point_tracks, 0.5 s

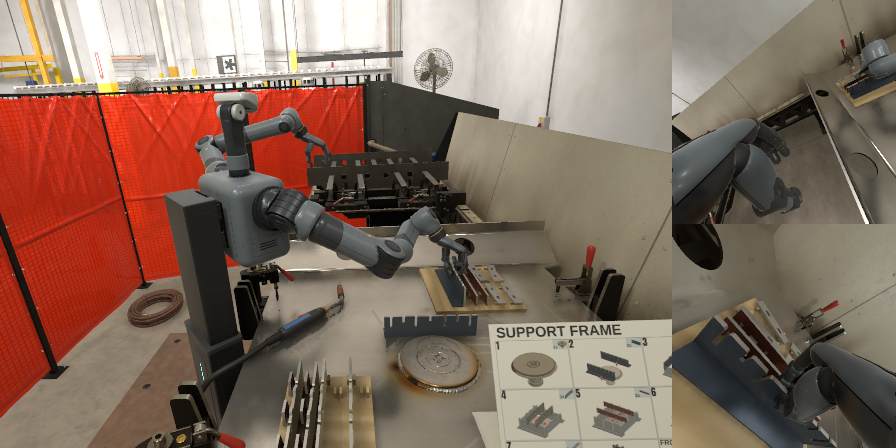R 424 172 1338, 3 100 6, 100 -2 -6, 0, tips 17 39 123, 24 54 124, 6 55 124, -13 40 63. L -77 -259 1598, 6 94 33, -96 14 -24, 45, tips 17 -16 123, 26 -78 125, 6 -77 125, -15 -78 121. Base. Camera 714, -5 -94 -34
0: (452.9, 237.5, 1.331)
1: (450.4, 270.9, 1.339)
2: (456.0, 270.8, 1.338)
3: (0.017, 0.039, 0.123)
4: (0.024, 0.054, 0.124)
5: (0.006, 0.055, 0.124)
6: (-0.013, 0.040, 0.063)
10: (315.0, 133.9, 1.558)
11: (309.7, 163.3, 1.590)
12: (324.4, 161.7, 1.606)
13: (0.017, -0.016, 0.123)
14: (0.026, -0.078, 0.125)
15: (0.006, -0.077, 0.125)
16: (-0.015, -0.078, 0.121)
base: (0.000, 0.000, 0.000)

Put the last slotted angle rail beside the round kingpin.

0: (453.8, 219.3, 1.307)
1: (451.2, 253.3, 1.315)
2: (457.0, 253.2, 1.313)
3: (0.021, 0.065, 0.110)
4: (0.023, 0.040, 0.118)
5: (0.006, 0.040, 0.117)
6: (-0.013, 0.041, 0.058)
10: (314.9, 133.9, 1.558)
11: (309.6, 163.3, 1.590)
12: (324.3, 161.7, 1.606)
14: (0.027, -0.078, 0.125)
16: (-0.015, -0.078, 0.120)
